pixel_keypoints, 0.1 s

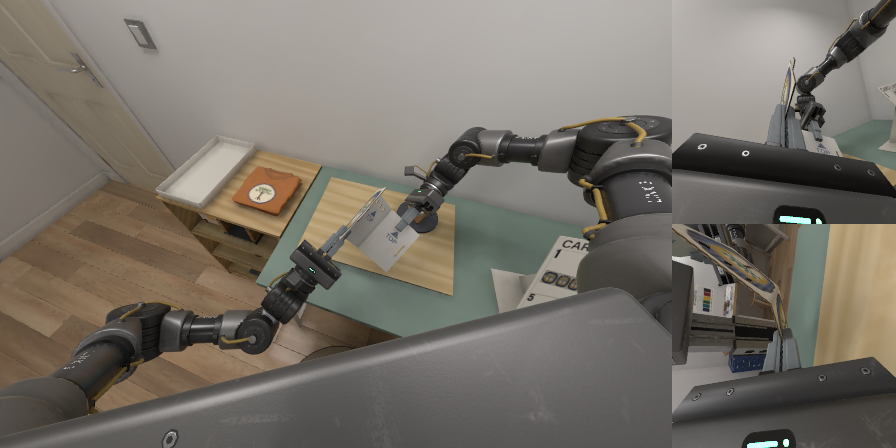R 179 6 628, -66 75 5, -9 -15 98, 1. L 18 17 502, 66 -75 0, 75 66 6, 2. Base. Camera 688, 0 -58 -81

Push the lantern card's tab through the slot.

R591452491563501497562501484 L475573505512516507508509502
